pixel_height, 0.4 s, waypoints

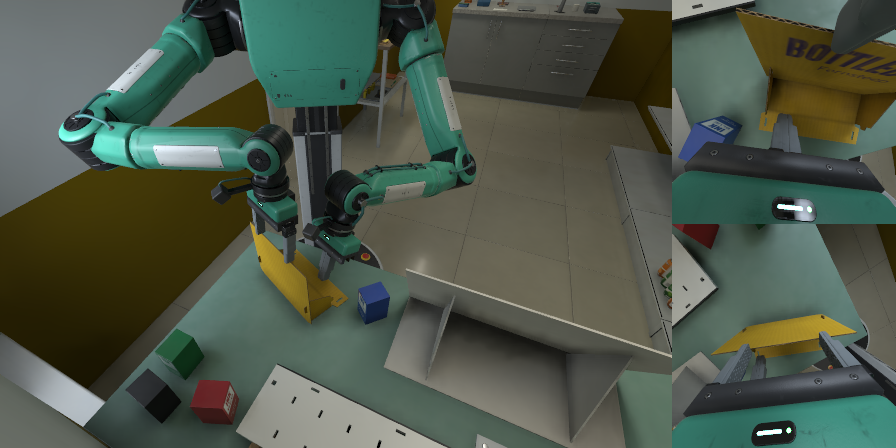R -137 489 490, -8 99 -7, -65 0 76, 100. L -35 586 483, -25 94 -22, -65 0 76, 0. Base. Camera 672, -1 67 74, 100 1 0

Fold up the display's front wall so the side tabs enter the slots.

R274243175500501500501 L329261040507500494501 B500500500
